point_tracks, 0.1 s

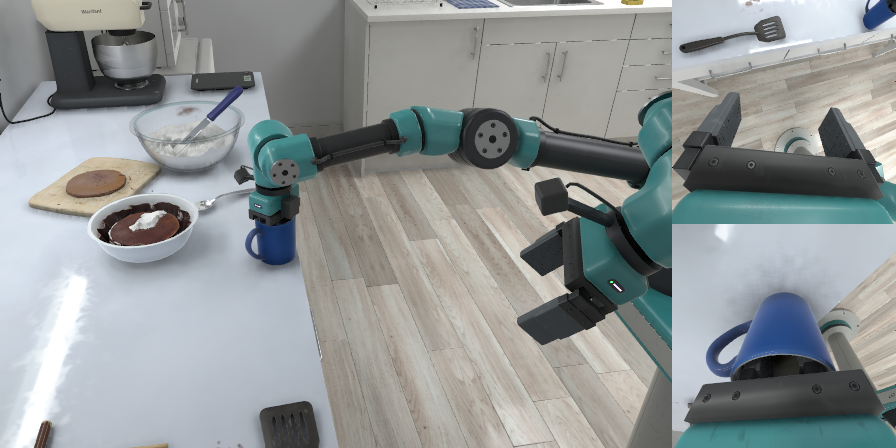R -119 20 1196, -1 86 52, 55 -42 72, 26. L 216 71 640, -61 51 61, 26 -60 75, 94. Camera 691, 1 -85 -52
0: (272.8, 179.2, 1.134)
1: (267.7, 238.5, 1.180)
2: (282.3, 228.2, 1.213)
10: (642.4, 234.3, 0.566)
11: (538.6, 255.6, 0.683)
12: (538.0, 329.7, 0.597)

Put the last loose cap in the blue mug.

0: (272.8, 179.2, 1.134)
1: (265.3, 240.1, 1.174)
2: (284.6, 226.6, 1.218)
10: (642.1, 234.2, 0.567)
11: (538.4, 255.5, 0.683)
12: (537.8, 329.6, 0.597)
